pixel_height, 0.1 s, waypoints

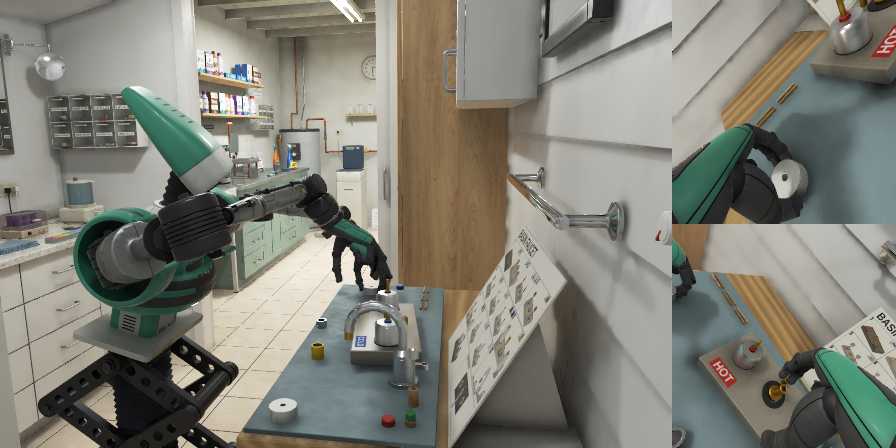R 39 319 1180, 1 100 0, 97 -1 24, 65, tips 15 6 124, 24 87 126, 7 87 126, -10 41 65, -22 39 59. L 89 441 1493, 2 100 0, -90 2 43, 39, tips 15 -18 124, 24 -73 125, 6 -73 125, -10 -40 63, -21 -39 57. Base. Camera 470, 0 17 99, 100 2 0

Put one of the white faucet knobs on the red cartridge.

R342282147499500500501t500500500i500501500m500500500r500500501l501500500 L372278060500500500485t501487498i499506499m500507498r500500498l501499498 B500500500
